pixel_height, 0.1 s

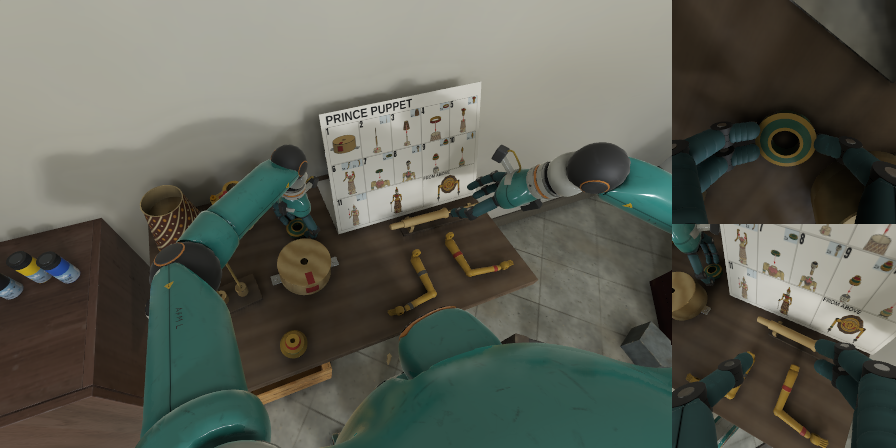R 289 520 421, -42 82 39, 68 -1 74, 64, tips 0 -41 146, 12 39 147, -12 39 147. L -82 703 469, 0 100 -1, 76 0 -64, 49, tips 0 37 133, 12 -30 131, -12 -30 131. Base. Camera 709, 2 82 57, 100 -3 0

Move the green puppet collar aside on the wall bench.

R466199190500500500499t500500500i500500500m500500500 L295223022500500500485t500494498i500505499m500504499 B500500500
